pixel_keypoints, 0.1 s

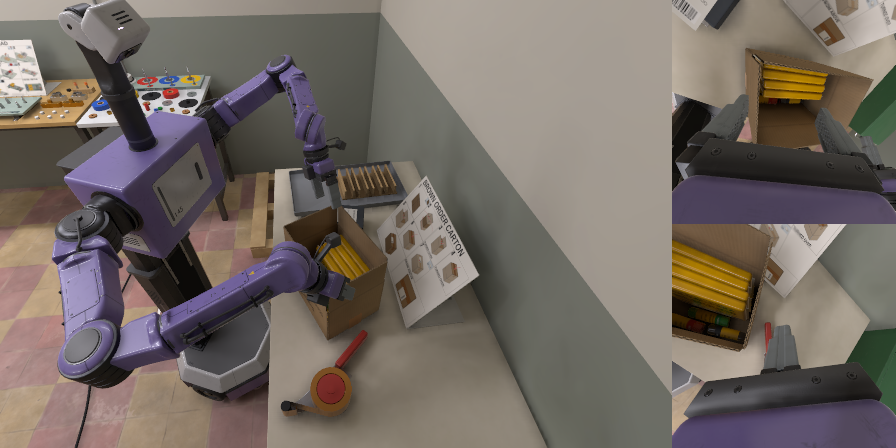R 29 159 754, 56 38 73, 76 11 -64, 0. L -25 -75 951, 20 85 48, 49 34 -80, 94. Base. Camera 961, 1 -69 -72

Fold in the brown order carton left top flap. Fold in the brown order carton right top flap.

R494576491508593509517601508 L481403500 B500500500
